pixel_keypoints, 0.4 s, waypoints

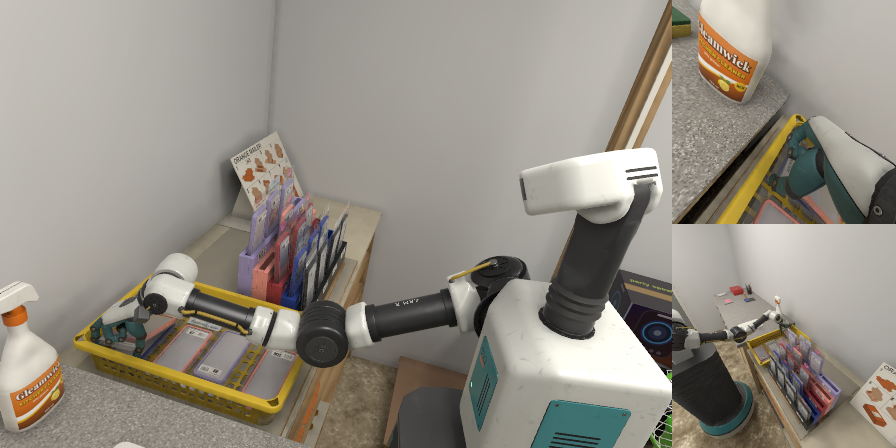R -448 266 947, -15 90 40, -99 -17 1, 40, tips 14 19 124, 21 42 63, 3 106 125, -10 38 59, -21 38 54. Base. Camera 1650, 13 -88 -45

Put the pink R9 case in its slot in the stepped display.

R315529568311614510290606510t499507500i500500500m501493501r500500500l501500500 B500500500
